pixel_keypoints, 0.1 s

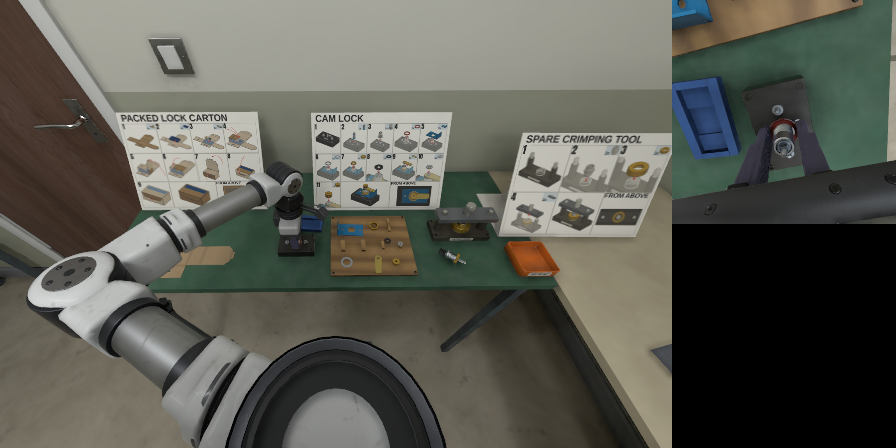R -115 46 734, 0 65 76, 1 76 -65, 28. Base. Head 0 50. Camera 631, 0 -64 -77

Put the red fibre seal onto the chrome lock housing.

R454480500460509507459535493 B500500500
